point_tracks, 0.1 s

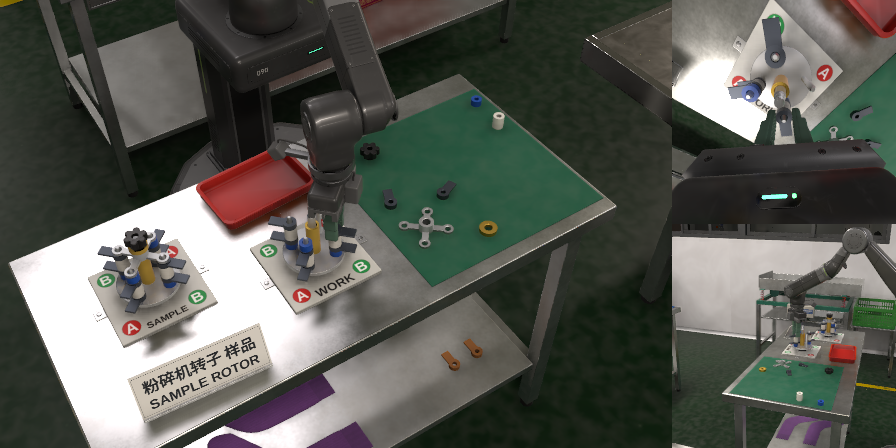R -3 4 1355, 3 68 73, 27 -71 65, 22. Base. Camera 1802, -3 -68 -73
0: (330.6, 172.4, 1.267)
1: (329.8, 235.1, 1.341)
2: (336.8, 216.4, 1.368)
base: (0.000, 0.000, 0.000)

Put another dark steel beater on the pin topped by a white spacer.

0: (330.3, 172.5, 1.267)
1: (328.3, 238.5, 1.337)
2: (337.8, 213.2, 1.374)
